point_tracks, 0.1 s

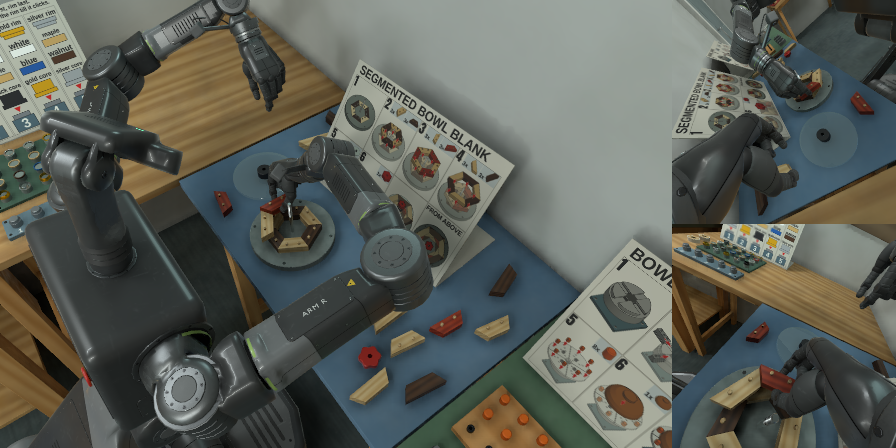R -126 -49 1136, -23 72 66, -58 -64 50, 12, tips 15 28 124, 15 64 125, 7 45 63, -10 43 56, -22 41 51. L -170 -286 1194, 0 61 79, -59 -64 49, 22, tips 15 -21 124, 15 -72 125, 6 -44 74, -10 -40 66, -21 -39 60. Base. Camera 931, -1 -61 -79
0: (286.9, 156.9, 1.057)
1: (281.8, 205.1, 1.128)
2: (274.3, 196.3, 1.144)
3: (0.015, 0.028, 0.124)
4: (0.015, 0.064, 0.125)
5: (0.007, 0.045, 0.063)
6: (-0.010, 0.043, 0.056)
7: (-0.022, 0.041, 0.051)
10: (255.4, 54.6, 1.099)
11: (257.2, 95.0, 1.204)
12: (266.6, 104.3, 1.183)
13: (0.015, -0.021, 0.124)
14: (0.015, -0.072, 0.125)
15: (0.006, -0.044, 0.074)
16: (-0.010, -0.040, 0.066)
17: (-0.021, -0.039, 0.060)
base: (0.000, 0.000, 0.000)

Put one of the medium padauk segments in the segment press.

0: (287.7, 158.3, 1.060)
1: (280.8, 204.8, 1.133)
2: (276.1, 199.2, 1.143)
3: (0.016, 0.042, 0.120)
4: (0.017, 0.050, 0.121)
6: (-0.011, 0.043, 0.056)
7: (-0.021, 0.041, 0.051)
10: (255.5, 54.6, 1.098)
11: (257.3, 95.0, 1.204)
12: (266.6, 104.3, 1.183)
14: (0.016, -0.072, 0.125)
16: (-0.010, -0.040, 0.065)
17: (-0.021, -0.039, 0.059)
